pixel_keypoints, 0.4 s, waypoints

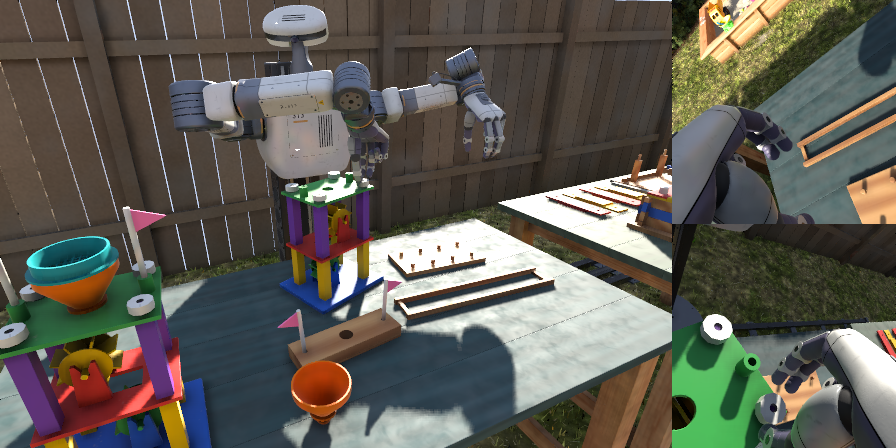R 60 -114 882, 3 92 40, 37 -38 85, 37, tips 15 21 124, 24 73 126, 7 73 125, -10 40 66, -22 40 59. L 365 -191 984, 4 92 39, -39 -35 85, 60, tips 15 -9 124, 24 -84 125, 6 -84 125, -10 -40 66, -22 -40 59. Base. Camera 529, -4 -92 -40

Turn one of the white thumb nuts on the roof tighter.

R525350504521435500530424506t500500500i500500500m500500500r500499499l500500500 L646314500631383497651392504t500500500i500499500m500500500r500500499l500500500 B500500500
